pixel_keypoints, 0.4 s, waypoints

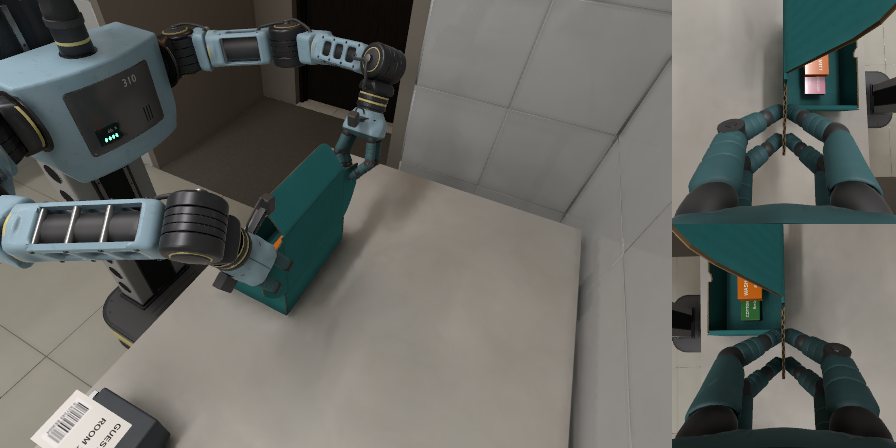R -108 77 613, 21 33 92, 88 36 -32, 0, tips 19 -7 130, 19 6 130, -19 6 131, -19 -7 131. L 34 -110 801, -26 90 34, -88 -37 31, 0, tips 19 7 130, 19 -6 130, -19 -7 130, -19 7 131. Base. Camera 684, 4 -69 -72

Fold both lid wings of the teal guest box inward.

R386524524424557511431568505t500514493i500479488m500476486r500523487 L517334508505420501517421505t500486493i500522487m500522487r500477487 B500500500
